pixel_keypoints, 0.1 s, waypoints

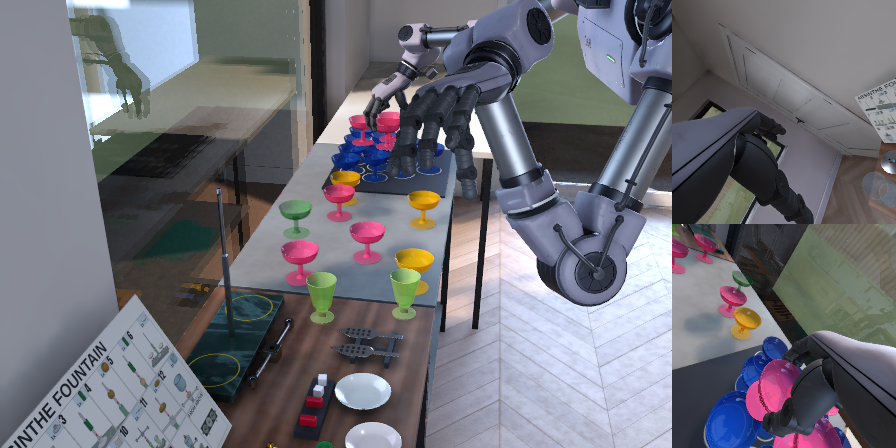R 141 -271 1955, 1 90 44, -95 14 -28, 66, tips 15 7 124, 24 87 125, 5 88 125, -12 43 56, -28 40 51. L 107 -49 751, -10 98 -16, 70 19 69, 96, tips 15 12 123, 26 -105 124, 5 -106 125, -16 -106 122, -40 -102 103. Base. Camera 762, -1 -90 -44

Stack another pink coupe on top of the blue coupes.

R550290502566351503534357502t500497500i500502500m500501500r500498502l500499501 L608268501 B500500500
